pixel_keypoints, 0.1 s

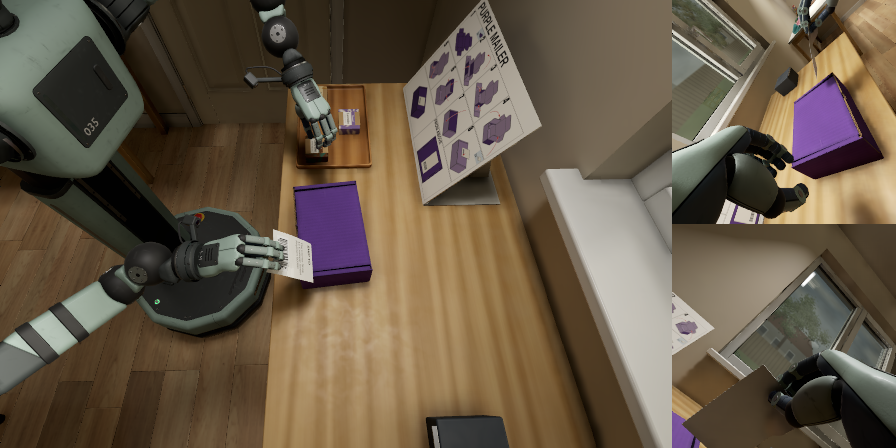R -100 49 546, 86 16 49, 52 -32 -79, 0, tips 15 40 101, 19 47 105, 4 48 105, -11 43 102. L -46 -185 716, 9 60 79, -57 -62 54, 27, tips 13 -22 103, 18 -60 105, 3 -63 105, -11 -63 102. Base. Camera 1476, 0 -48 -88

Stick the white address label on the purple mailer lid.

R378503541449521529454514529t502512494i498488495m500496498r500501500 L477311493480378493491392499t500500501i500504500m500506500r500505500 B500500500
